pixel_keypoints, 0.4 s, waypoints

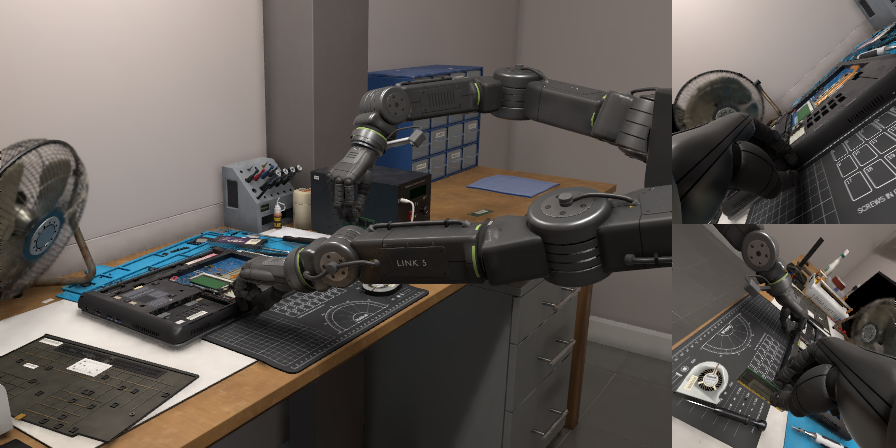R 30 -13 1233, 0 96 28, -67 21 -72, 0, tips 12 35 105, 20 45 106, 6 46 105, -9 36 47, -18 35 43. L -126 124 1092, -40 79 47, 77 57 -30, 4, tips 13 -31 104, 20 -48 105, 5 -48 106, -8 -34 55, -18 -33 50. Camera 450, 0 -96 -28

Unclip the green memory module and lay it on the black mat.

R515385500519487500512491501t503513495i498493498m499493496r500500500l500500500 L452530495431632494415612497t500500500i502493502m501488504r500499500l500500500
